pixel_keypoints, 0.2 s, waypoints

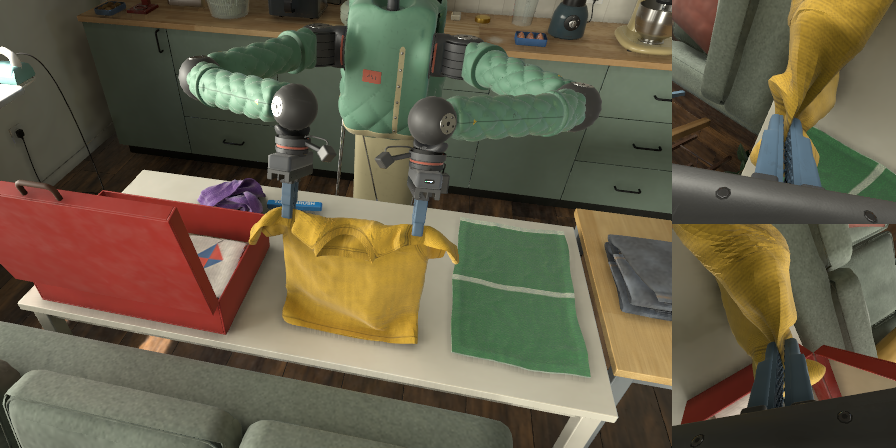R -96 -26 1011, -8 95 29, -36 24 -90, 4. L 159 9 969, -8 95 29, 2 -29 96, 4. Base. Camera 1739, 1 -77 -64

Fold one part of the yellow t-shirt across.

R459397532457480528453483534 L586420535578504530578509536 B500500500
